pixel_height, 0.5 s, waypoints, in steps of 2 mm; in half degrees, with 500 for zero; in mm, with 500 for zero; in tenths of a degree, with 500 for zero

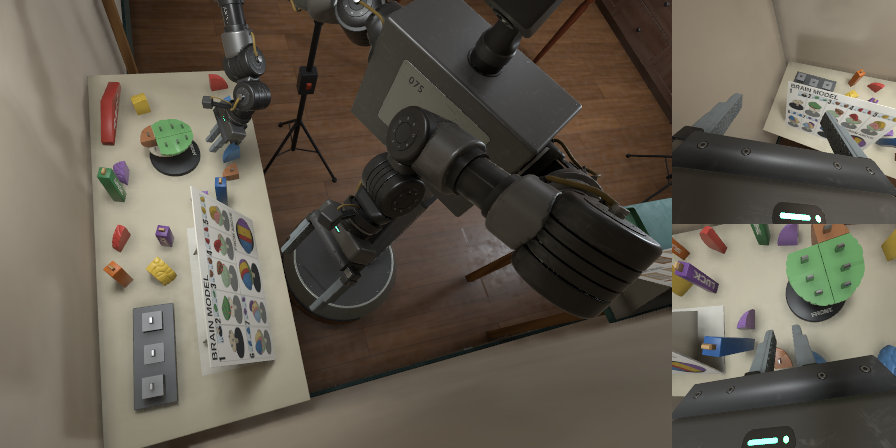R -146 1002 650, -51 84 -21, -37 1 93, 24. L 80 624 174, -51 71 -49, -39 31 87, 110. Base. Camera 1955, 19 90 39, 98 -21 0

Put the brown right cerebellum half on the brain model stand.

R233160444503503494500 L303274665 B500500500
